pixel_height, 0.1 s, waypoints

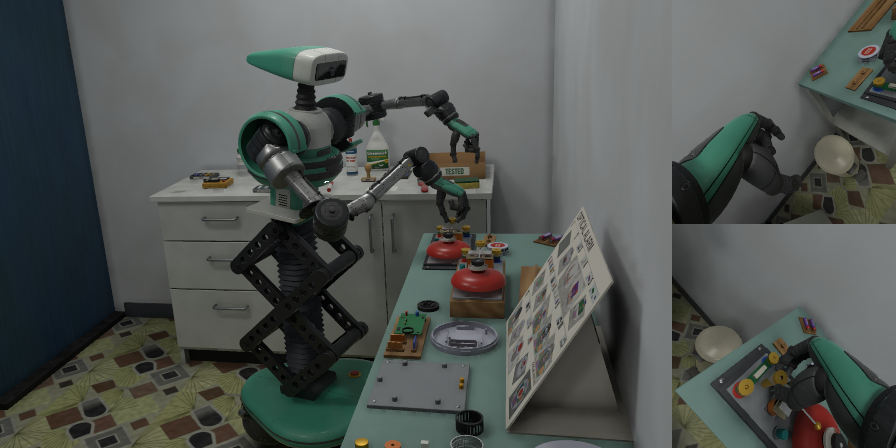R 306 570 1972, 0 100 1, 100 0 6, 16, tips 13 32 124, 25 63 126, 6 63 125, -10 40 63, -21 39 57. L 402 454 2263, 1 100 0, -83 1 55, 41, tips 15 -9 125, 15 -85 126, 6 -43 74, -10 -40 66, -21 -39 59. Base. Camera 648, -2 28 96, 100 7 0

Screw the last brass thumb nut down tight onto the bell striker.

R451217078500574500485t502505499i499495499m500498499r500500498l500501498 L465158193500500500501t500500500i500500500m500500500l499500500 B500500500
